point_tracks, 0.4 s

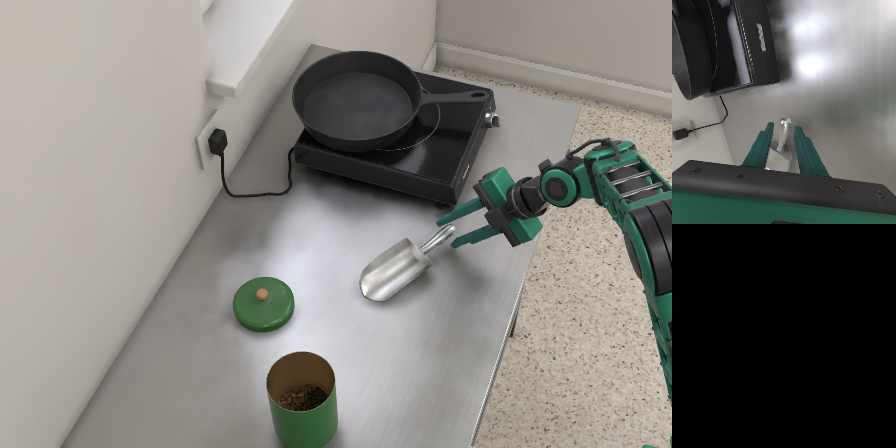R 214 13 1705, -60 30 75, 57 81 13, 38. Camera 1377, -4 -63 -77
0: (498.1, 209.8, 1.615)
1: (442.2, 217.1, 1.701)
2: (459.4, 242.5, 1.709)

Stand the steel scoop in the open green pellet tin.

0: (492.8, 212.2, 1.625)
1: (437.4, 219.1, 1.711)
2: (454.5, 244.3, 1.719)
